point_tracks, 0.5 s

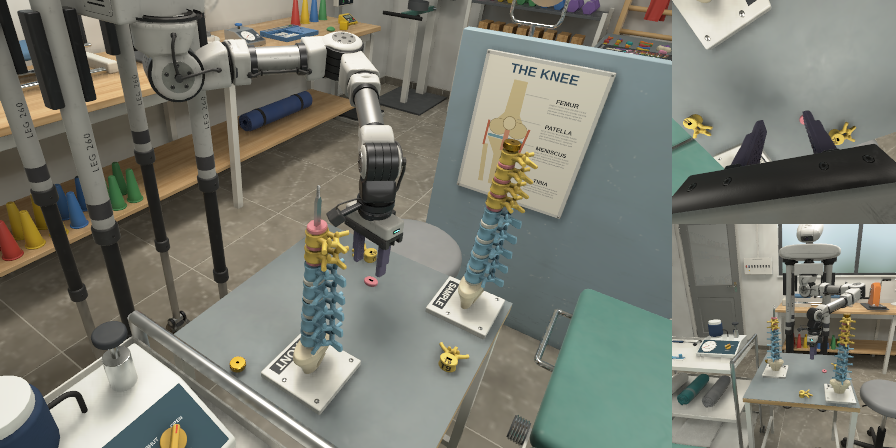R 67 77 922, -4 83 56, -67 -44 60, 52. Base. Camera 1407, 5 -83 -56
0: (373.7, 210.9, 0.855)
1: (381.6, 270.3, 0.900)
2: (356.1, 252.9, 0.944)
base: (0.000, 0.000, 0.000)

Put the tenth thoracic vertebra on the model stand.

0: (363.0, 191.6, 0.939)
1: (357.8, 248.9, 0.977)
2: (359.7, 229.8, 1.036)
